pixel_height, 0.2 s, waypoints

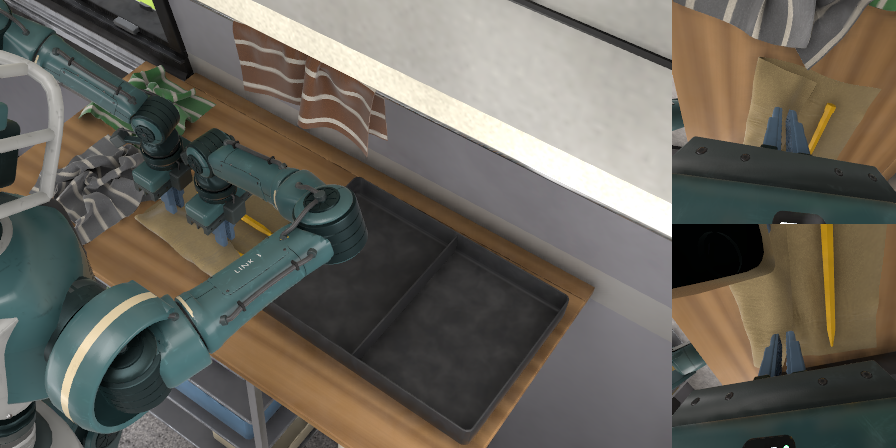R -189 1239 982, 1 100 2, 61 -2 79, 8. L -284 1238 1055, 1 100 2, 61 -2 80, 8. Base. Camera 1290, 0 78 63, 100 0 0

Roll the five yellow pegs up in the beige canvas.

R222244034499500501501 L172212032500500500501 B500500500
